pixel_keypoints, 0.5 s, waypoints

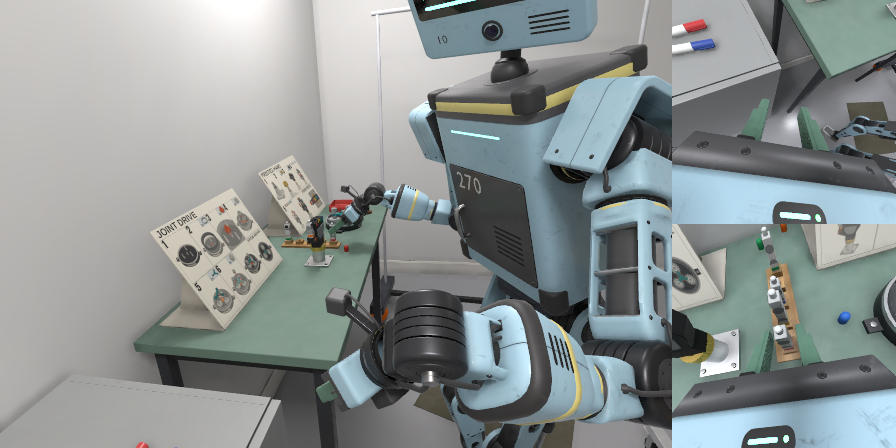R -10 19 1428, -70 60 38, 23 -31 92, 32. L 5 219 532, -41 53 74, 75 -27 61, 41. Base. Camera 1354, -7 -94 -33

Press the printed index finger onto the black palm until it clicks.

R520476500496508510497505490 B500500500
